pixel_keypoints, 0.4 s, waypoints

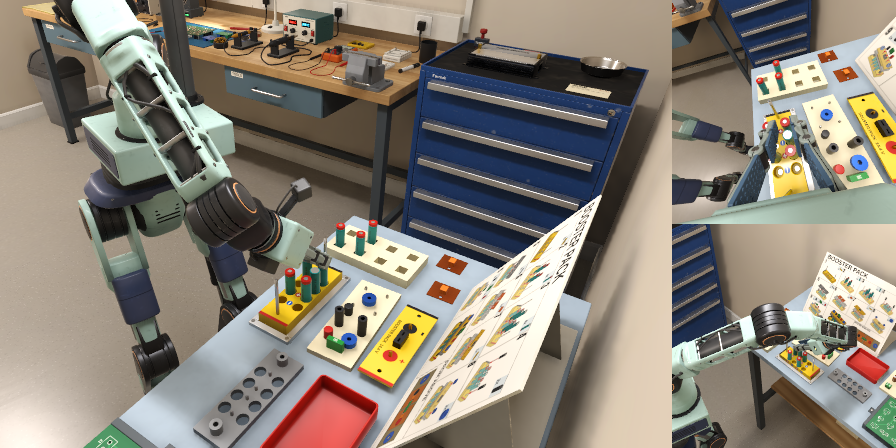R -37 57 867, 36 26 90, 85 31 -43, 23. Base. Camera 1488, 3 -83 -56

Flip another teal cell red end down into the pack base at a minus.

R484477524488497525514505532 B500500500
